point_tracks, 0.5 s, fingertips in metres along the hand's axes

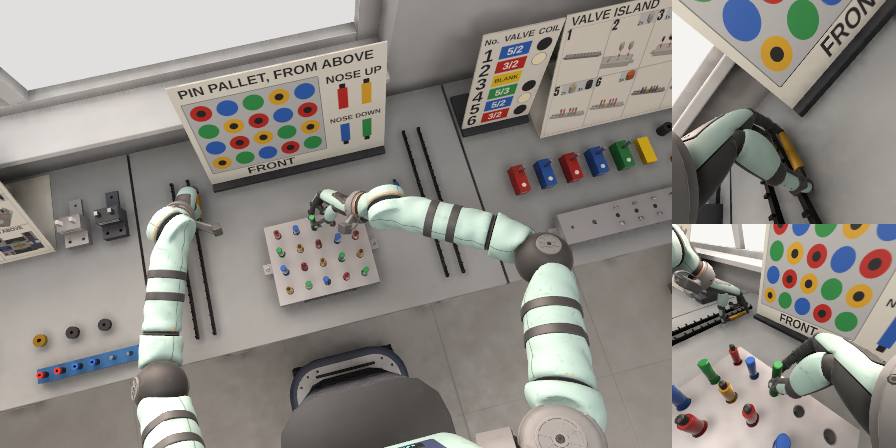R -47 -9 1056, -51 57 65, -48 -81 33, 2, tips 13 29 105, 13 51 106, 5 37 57. L -322 -37 1123, -1 26 97, 18 95 -25, 48, tips 13 2 105, 13 -81 106, 6 -36 62. Base. Camera 1088, 0 -26 -97
0: (341.6, 185.2, 0.978)
1: (315.7, 223.1, 1.052)
2: (311.0, 214.9, 1.060)
3 thumb: (0.013, 0.029, 0.105)
4 index: (0.013, 0.051, 0.106)
5 middle: (0.005, 0.037, 0.057)
10: (181.3, 190.5, 1.008)
11: (198.5, 221.2, 1.115)
12: (195.3, 193.5, 1.132)
13 thumb: (0.013, 0.002, 0.105)
14 index: (0.013, -0.081, 0.106)
15 middle: (0.006, -0.036, 0.062)
base: (0.000, 0.000, 0.000)

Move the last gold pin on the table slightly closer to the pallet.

0: (345.7, 193.6, 0.984)
1: (317.3, 226.8, 1.063)
2: (312.4, 218.1, 1.068)
3 thumb: (0.013, 0.028, 0.105)
4 index: (0.013, 0.052, 0.106)
10: (181.5, 190.5, 1.008)
11: (198.2, 217.6, 1.118)
12: (195.9, 196.9, 1.131)
13 thumb: (0.013, -0.005, 0.106)
14 index: (0.012, -0.075, 0.106)
15 middle: (0.006, -0.036, 0.060)
